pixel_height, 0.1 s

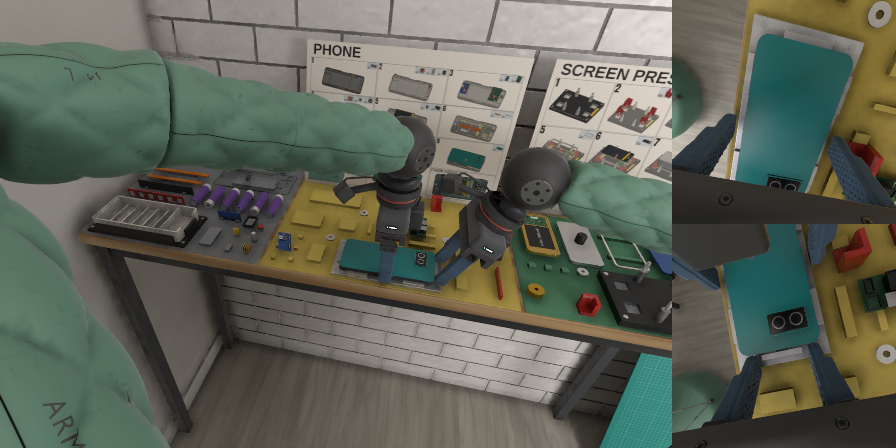R 198 468 486, -42 91 9, 22 0 98, 46. L 105 463 506, 0 100 0, 21 0 98, 90. Camera 488, 2 62 79, 100 -3 0

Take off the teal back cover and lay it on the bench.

R438265019 L388254025
